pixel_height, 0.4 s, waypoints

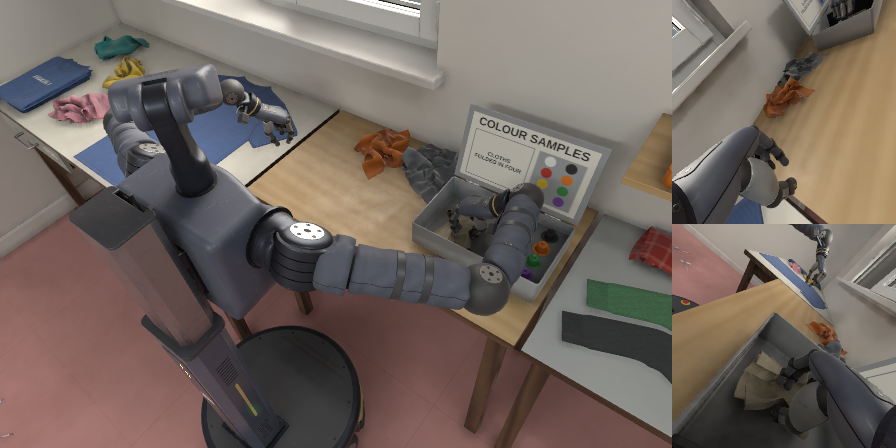R 233 977 808, -9 99 7, -76 -11 64, 27, tips 15 26 124, 24 68 125, 6 68 125, -10 40 65, -21 39 59. L -268 904 1161, 2 100 0, -98 2 -21, 9, tips 15 -30 124, 15 -64 125, 6 -44 74, -10 -40 66, -21 -39 59. Base. Camera 1006, -8 75 66, 99 11 0

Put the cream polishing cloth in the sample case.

R462230029498500497512t500493500i500507500m500507500r500500500l500500500 L282140102500500500499t500500500i500500500m500500500r500500500l501500499 B500500500
